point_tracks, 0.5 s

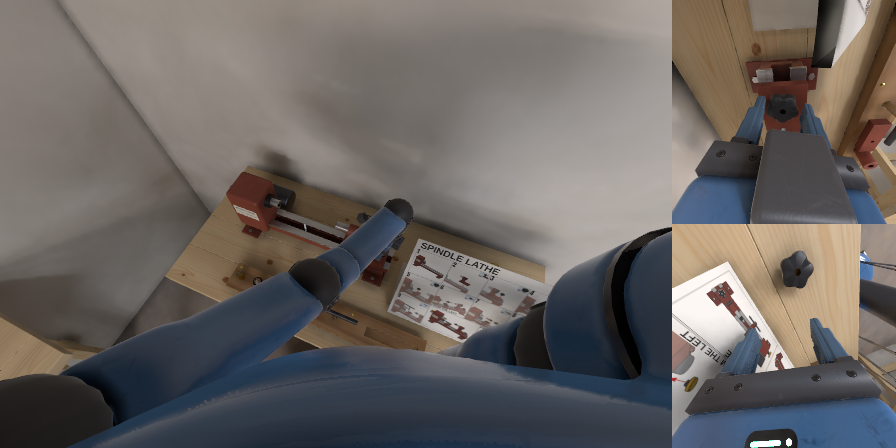R 458 385 794, -18 54 82, -57 62 -54, 70. L 147 82 905, -5 49 87, -60 68 -42, 51. Base. Camera 1718, 0 -50 -86
0: (529.4, 352.6, 0.695)
1: (501.5, 345.8, 0.818)
2: (493.1, 374.0, 0.769)
10: (388.5, 231.1, 0.800)
11: (374.6, 256.6, 0.890)
12: (386.4, 240.7, 0.920)
base: (0.000, 0.000, 0.000)

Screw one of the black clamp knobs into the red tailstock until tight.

10: (388.5, 230.9, 0.800)
11: (386.2, 257.8, 0.889)
12: (375.3, 239.2, 0.919)
